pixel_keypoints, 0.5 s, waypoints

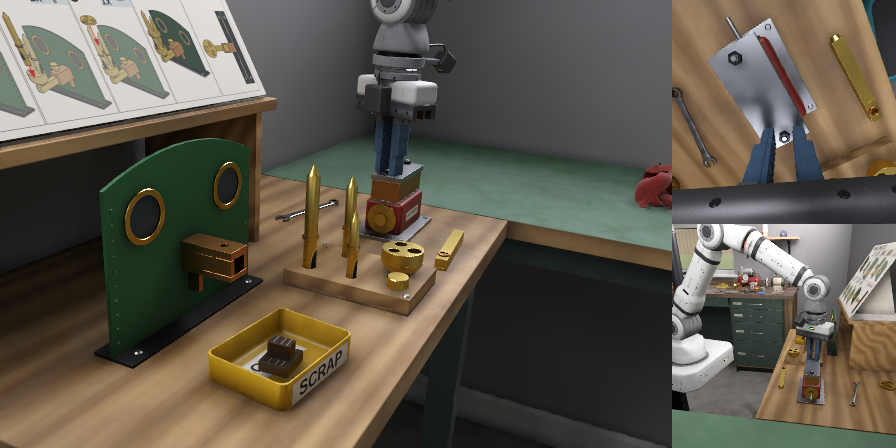R 76 -84 880, -6 94 32, 65 28 -71, 16. Camera 1132, 6 -94 -33

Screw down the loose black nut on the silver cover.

R560283500539409485564412515
